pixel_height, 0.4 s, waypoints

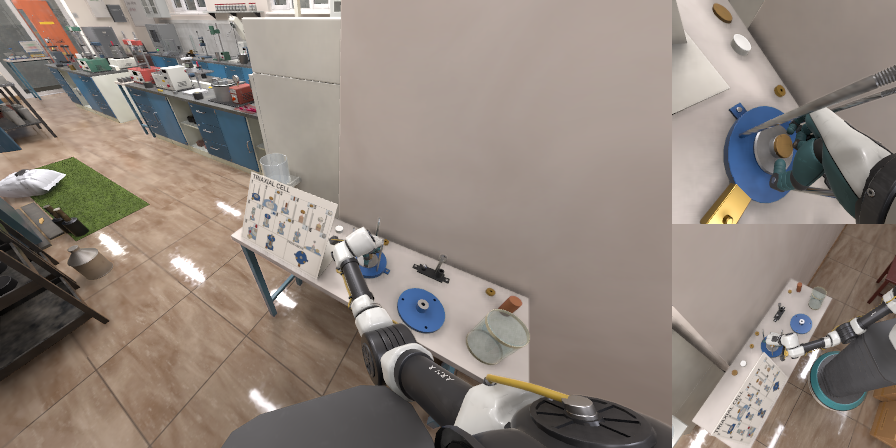R 128 690 552, 18 98 -5, 30 -1 95, 27, tips 16 18 106, 16 76 107, 6 43 71, -10 40 61, -22 40 55. Base. Head -13 42. Camera 724, 0 68 73, 100 0 0

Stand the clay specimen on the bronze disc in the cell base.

R369252059500500500499t500501500i500500500m500500503r500500503l500500503 B500499500
